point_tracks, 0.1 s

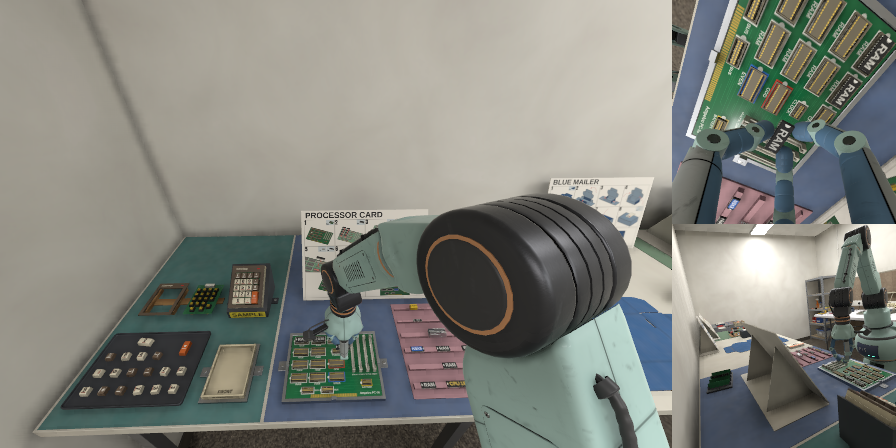R 18 313 649, 1 83 56, -4 -56 83, 22, tips 0 -20 146, 15 10 146, -16 10 146. Base. Camera 690, 0 -83 -56
0: (342.1, 314.4, 0.582)
1: (342.2, 351.1, 0.632)
2: (341.3, 335.8, 0.666)
3: (0.000, -0.020, 0.146)
4: (0.015, 0.010, 0.146)
5: (-0.016, 0.010, 0.146)
base: (0.000, 0.000, 0.000)

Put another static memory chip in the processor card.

0: (317.8, 312.1, 0.589)
1: (319.4, 348.0, 0.640)
2: (319.6, 334.1, 0.671)
3: (0.000, -0.017, 0.146)
4: (0.014, 0.008, 0.145)
5: (-0.016, 0.009, 0.146)
